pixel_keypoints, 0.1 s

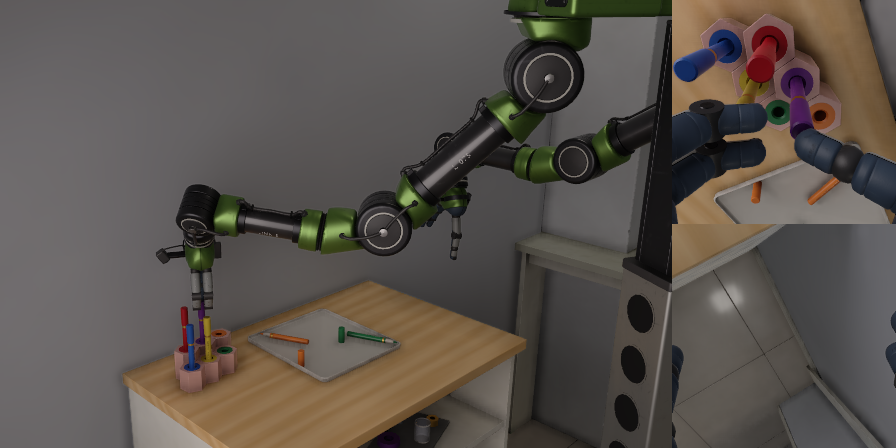R 269 35 1960, -23 83 50, -38 -55 74, 126, tips 0 -75 146, 12 73 147, -12 73 147. L -273 165 1542, -2 95 31, -21 -31 93, 15, tips 0 15 126, 12 -18 131, -12 -17 131. Base. Camera 781, 1 -95 -31

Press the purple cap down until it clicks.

R615460500616543500589495500t500500500i500500500m500500500 L364547503367624504368636501t500506505i500500500m500500500 B500500500
